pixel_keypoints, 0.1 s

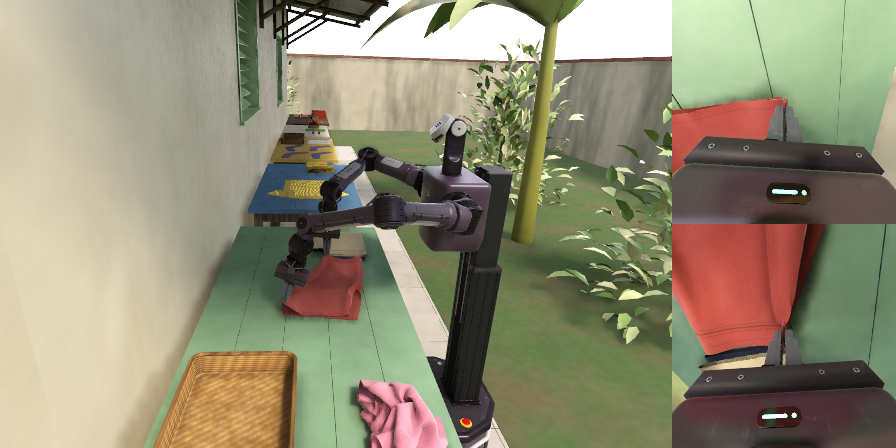R -41 122 1862, -3 94 34, -99 -6 9, 4. L -177 256 1458, -29 90 32, -94 -34 9, 2. Base. Camera 1625, 3 -94 -35

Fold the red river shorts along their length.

R490504502491542502488541501 L458567503447611503450612504 B500500500
